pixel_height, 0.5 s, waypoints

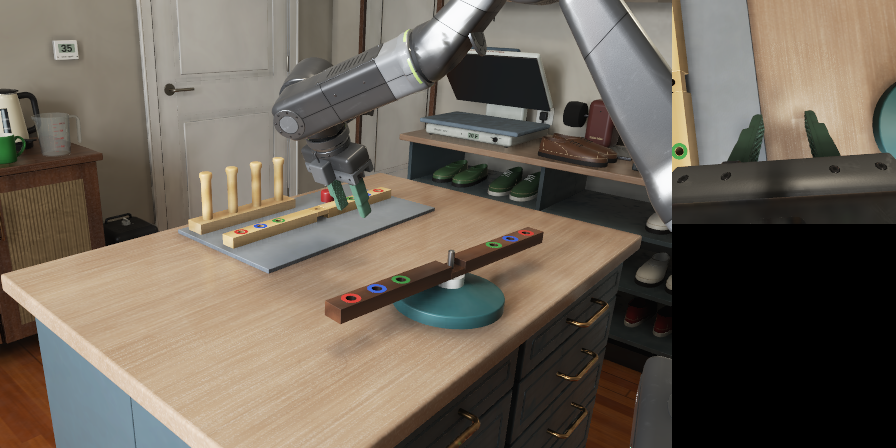R 36 305 961, 31 90 30, 70 0 -71, 44. Base. Camera 397, 1 33 94, 100 -3 0

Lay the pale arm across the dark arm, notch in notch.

R305196059498495503500
